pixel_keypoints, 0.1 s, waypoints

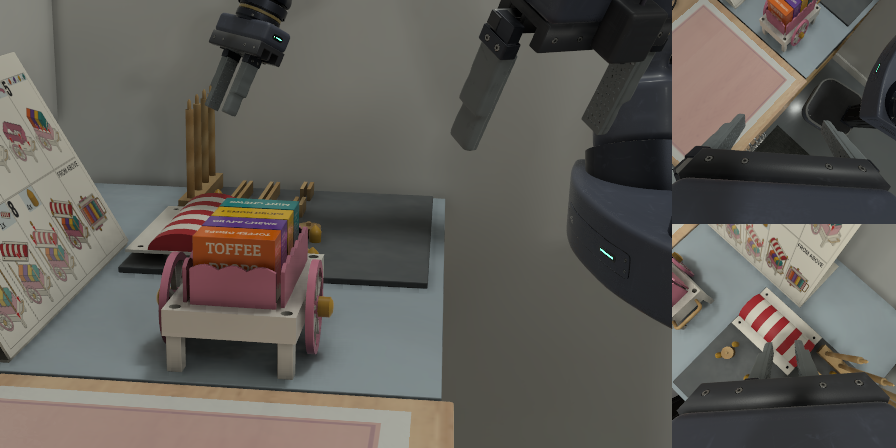R -157 -168 1469, -38 92 0, -66 -27 70, 30. L 138 -71 727, -26 74 62, 85 -13 52, 110. Base. Camera 444, 2 -96 -28

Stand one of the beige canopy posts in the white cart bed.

R420201535393317533374308534 L773126500765333501626358499 B500500500
